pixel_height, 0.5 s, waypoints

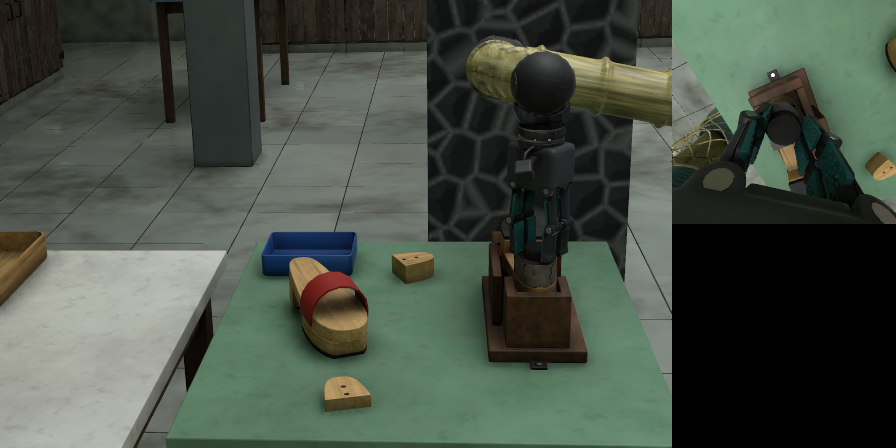R 273 538 1515, 0 100 1, -71 -1 71, 42. Camera 704, -1 31 95, 100 3 0

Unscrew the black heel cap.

R537241166500469500490
